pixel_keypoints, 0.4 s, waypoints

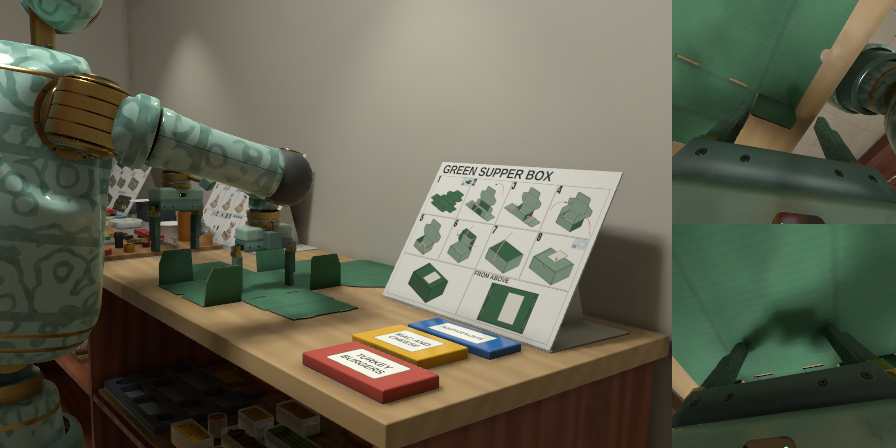R -148 123 1439, 0 99 13, 81 -8 58, 109. L -341 44 1477, -2 100 5, -65 3 -76, 90. Base. Camera 327, 0 -99 -13

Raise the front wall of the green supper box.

R427507501398599499455587502 L339465496315551515366545492 B500500500
